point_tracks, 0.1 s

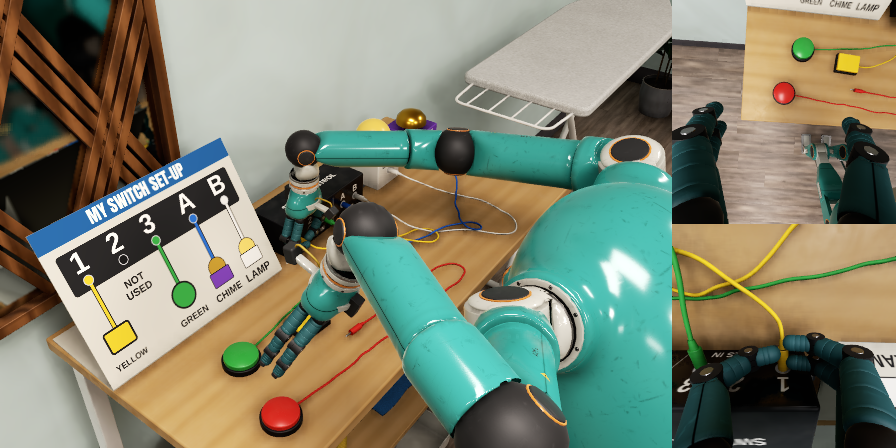R -66 42 1472, -2 79 61, -58 49 -65, 3, tips 0 -12 130, 12 7 130, -12 9 131. L -39 151 975, -31 60 73, 60 -47 64, 126, tips 0 75 145, 12 -74 147, -12 -74 147. Base. Camera 1725, -1 -80 -60
0: (303.3, 196.7, 1.399)
1: (307.0, 240.1, 1.480)
2: (300.4, 245.7, 1.465)
3: (0.000, -0.012, 0.130)
4: (0.012, 0.007, 0.130)
5: (-0.012, 0.009, 0.131)
10: (334.0, 284.8, 0.887)
11: (338.7, 302.5, 1.022)
12: (273.0, 361.9, 0.928)
13: (0.000, 0.075, 0.145)
14: (0.012, -0.074, 0.147)
15: (-0.012, -0.074, 0.147)
base: (0.000, 0.000, 0.000)

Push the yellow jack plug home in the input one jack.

0: (303.4, 196.7, 1.399)
1: (306.7, 240.3, 1.479)
2: (300.6, 245.4, 1.465)
3: (0.000, -0.013, 0.129)
4: (0.012, 0.012, 0.129)
5: (-0.012, 0.012, 0.130)
10: (333.7, 284.9, 0.887)
11: (338.5, 302.5, 1.022)
12: (272.7, 362.0, 0.928)
